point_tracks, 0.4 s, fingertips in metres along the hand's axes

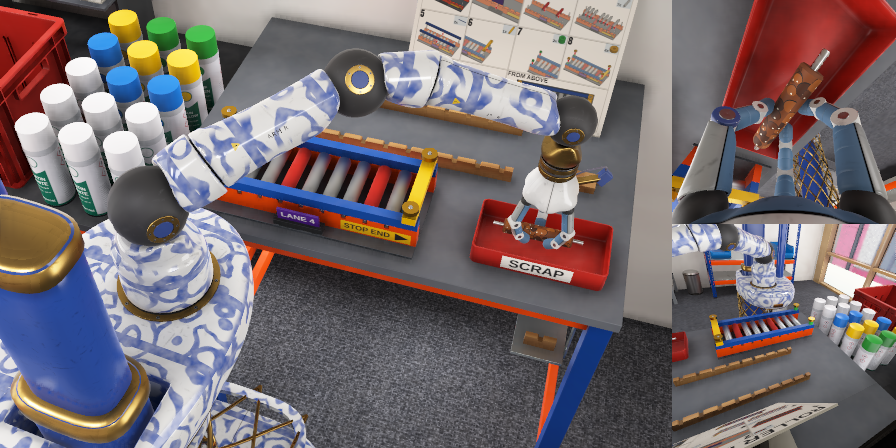R 348 14 1337, 0 66 75, -31 72 -63, 30, tips 0 -20 148, 19 15 147, -20 14 147. Base. Camera 1077, -1 -66 -75
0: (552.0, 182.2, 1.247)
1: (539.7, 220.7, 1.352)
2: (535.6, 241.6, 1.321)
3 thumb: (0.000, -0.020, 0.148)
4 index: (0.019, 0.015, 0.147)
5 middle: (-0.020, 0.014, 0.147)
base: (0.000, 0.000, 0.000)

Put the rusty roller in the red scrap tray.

0: (548.7, 195.6, 1.269)
1: (536.4, 235.5, 1.370)
2: (533.5, 250.2, 1.348)
3 thumb: (0.000, 0.017, 0.124)
4 index: (0.013, -0.011, 0.139)
5 middle: (-0.015, -0.012, 0.139)
